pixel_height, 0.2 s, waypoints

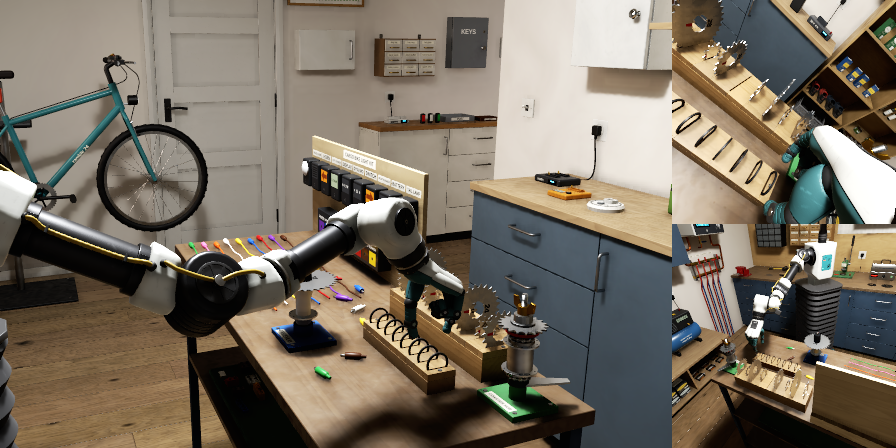R 164 472 1107, -3 100 -3, 90 4 44, 34, tips 15 13 124, 15 80 125, 6 44 74, -10 40 66, -21 39 59. Base. Camera 581, 0 25 97, 100 -1 0

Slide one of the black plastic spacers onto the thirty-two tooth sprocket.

R437340089512506501499t500500499i500500500m500500500r500500500l501500500 B500500500
